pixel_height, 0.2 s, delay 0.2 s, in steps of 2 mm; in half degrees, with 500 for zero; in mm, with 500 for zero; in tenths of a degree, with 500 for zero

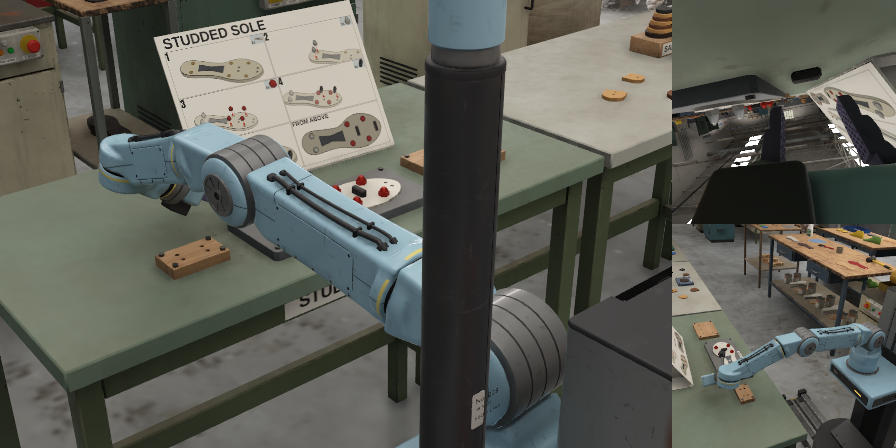R -214 682 1443, 62 59 52, -64 -1 77, 49. Base. Camera 1608, -1 45 89, 100 3 0

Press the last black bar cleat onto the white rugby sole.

R227208452500500500500 B500500500
